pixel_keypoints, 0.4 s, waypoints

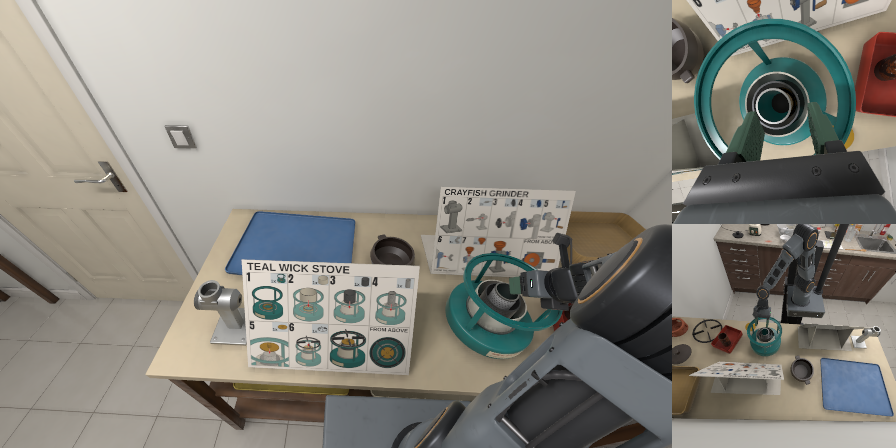R 462 152 626, 6 27 96, 99 8 -8, 56. Base. Head 2 43. Camera 751, 0 -73 -68

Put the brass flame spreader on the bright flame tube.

R795606371728612391757624381 B500500500
